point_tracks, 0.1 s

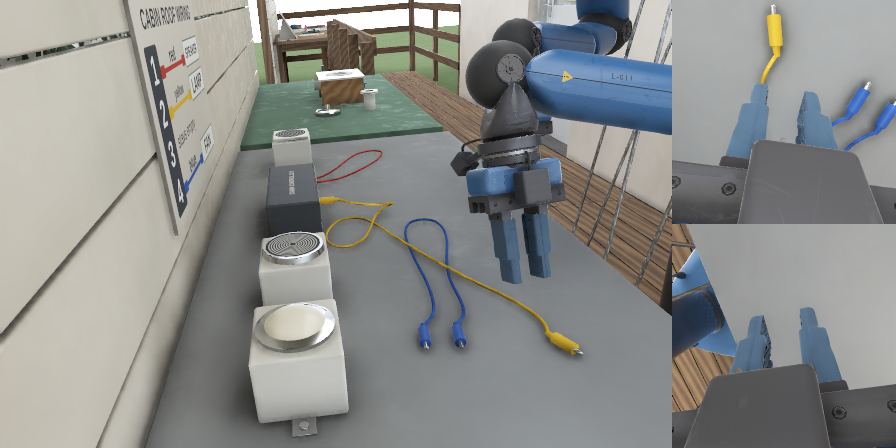R 302 -70 862, 5 100 7, -100 4 9, 26. L 220 52 609, 16 98 8, -97 17 -20, 27. Base. Camera 383, -8 -91 -40
0: (516.5, 106.5, 0.854)
1: (532.9, 179.5, 0.860)
2: (504.1, 180.9, 0.864)
10: (510.8, 165.5, 0.599)
11: (506.0, 271.9, 0.604)
12: (541.8, 264.4, 0.613)
base: (0.000, 0.000, 0.000)

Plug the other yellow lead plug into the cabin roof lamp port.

0: (516.3, 106.4, 0.854)
1: (532.8, 179.4, 0.861)
2: (503.9, 180.8, 0.865)
10: (530.4, 179.0, 0.573)
11: (533.2, 290.2, 0.576)
12: (565.8, 279.1, 0.591)
